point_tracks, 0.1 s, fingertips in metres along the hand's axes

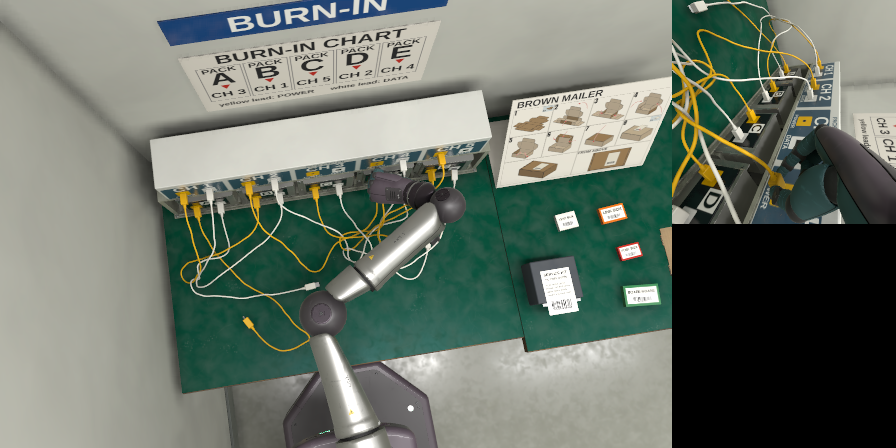R 107 -110 1426, -10 -48 87, -99 14 -3, 4, tips 15 33 124, 16 58 125, 7 46 63, -10 42 56, -22 41 51. Base. Camera 1581, 0 -19 -98
0: (387.3, 200.0, 1.321)
1: (383.5, 177.4, 1.426)
2: (374.0, 178.7, 1.425)
3 thumb: (0.015, 0.033, 0.124)
4 index: (0.016, 0.058, 0.125)
5 middle: (0.007, 0.046, 0.063)
6 ring: (-0.010, 0.042, 0.056)
7 little: (-0.022, 0.041, 0.051)
base: (0.000, 0.000, 0.000)

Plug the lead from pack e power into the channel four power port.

0: (386.5, 197.0, 1.322)
1: (382.2, 174.9, 1.428)
2: (374.1, 176.1, 1.427)
3 thumb: (0.018, 0.053, 0.117)
4 index: (0.019, 0.038, 0.117)
5 middle: (0.007, 0.046, 0.062)
6 ring: (-0.010, 0.043, 0.056)
7 little: (-0.021, 0.041, 0.051)
